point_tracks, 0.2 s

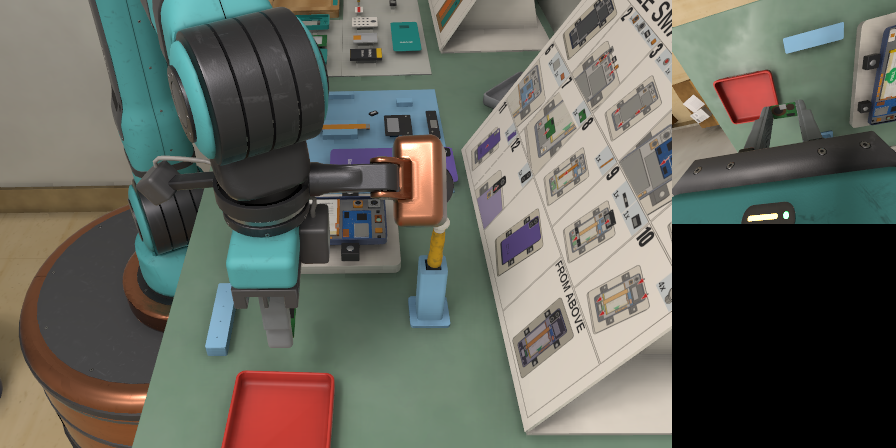R -47 78 552, 3 74 67, 2 -67 74, 33. Camera 1364, -3 -75 -66
0: (265.8, 209.0, 0.472)
1: (278.2, 338.4, 0.533)
2: (283.1, 290.4, 0.572)

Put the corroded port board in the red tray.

0: (277.7, 273.4, 0.438)
1: (289.3, 403.3, 0.499)
2: (293.5, 350.5, 0.536)
